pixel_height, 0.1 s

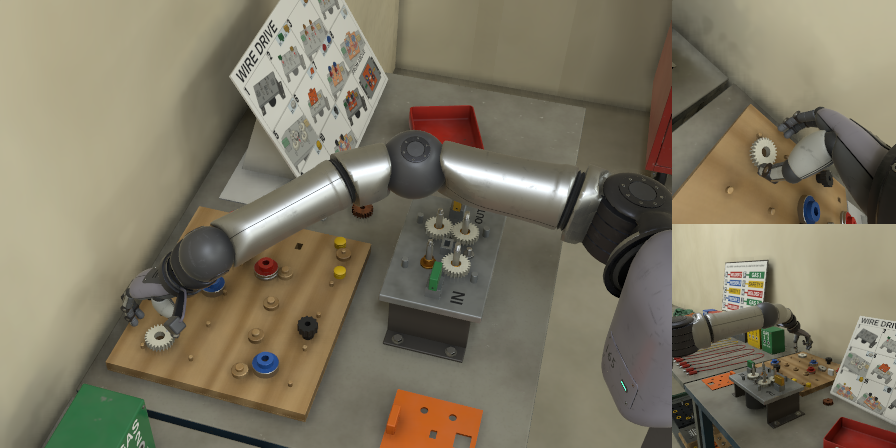R -252 1016 834, 0 100 0, -90 0 43, 51, tips 13 8 104, 20 71 106, 5 71 105, -8 34 55. Base. Camera 1075, 0 70 71, 100 -1 0

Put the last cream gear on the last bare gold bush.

R155324054500500500501t499500500i500500500m500500500r500500500 B500500500
